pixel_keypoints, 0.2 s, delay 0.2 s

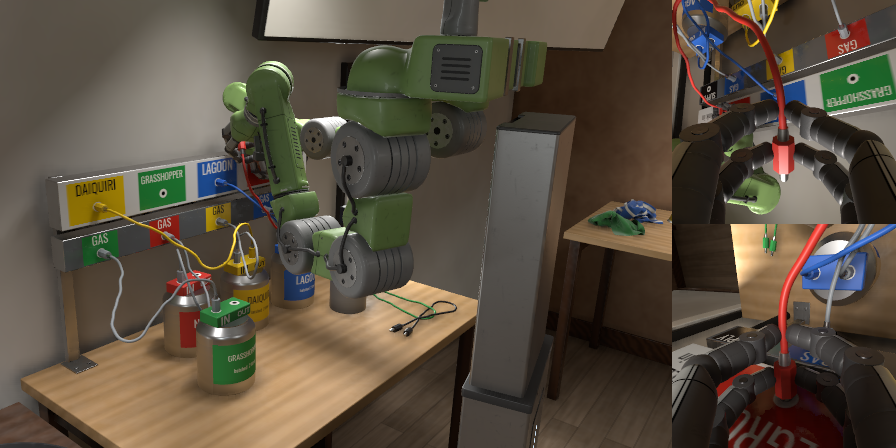R -178 -146 1796, 30 74 61, -55 65 -52, 2, tips 18 -9 148, 18 9 147, -18 14 146, -18 -12 146. L -206 -161 1380, -33 38 86, -93 -1 -36, 3, tips 18 7 147, 18 -11 148, -18 -14 146, -18 14 146. Base. Camera 767, 4 -96 -28

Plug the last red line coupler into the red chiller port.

R421372502438421500435424503t500540469i500449454m500451461r500548460 L418348501402390501409391500t500481491i500527486m500524489r500477489
